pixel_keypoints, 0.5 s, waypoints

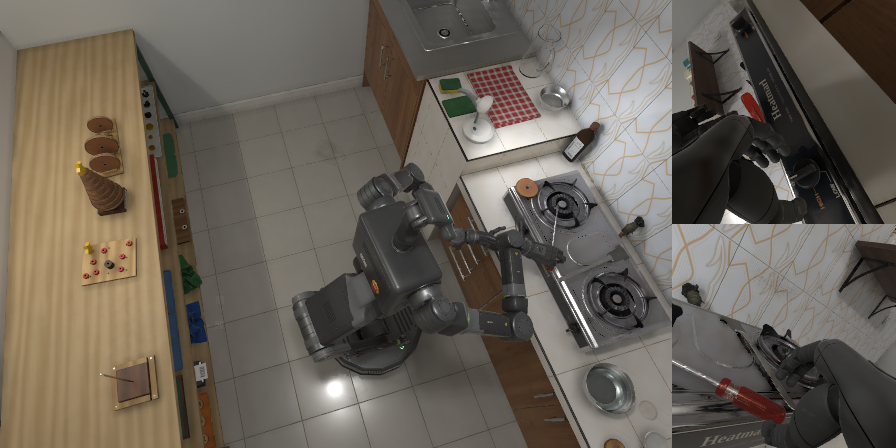R 806 129 1628, 52 40 76, 81 6 -58, 47, tips 16 16 124, 24 78 125, 6 78 126, -10 40 66, -21 39 59. L 711 44 1775, 86 -45 24, -51 -74 44, 50, tips 15 -15 124, 21 -79 125, 4 -79 125, -12 -80 121, -27 -82 110. Base. Camera 1642, 1 -43 -90

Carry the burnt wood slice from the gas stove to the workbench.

R717538470710555471727557477t499505500i500494500m500493500r500500500l500501499 L649533487661500498679522489t500513500i500488500m500488500r500488500l500490499
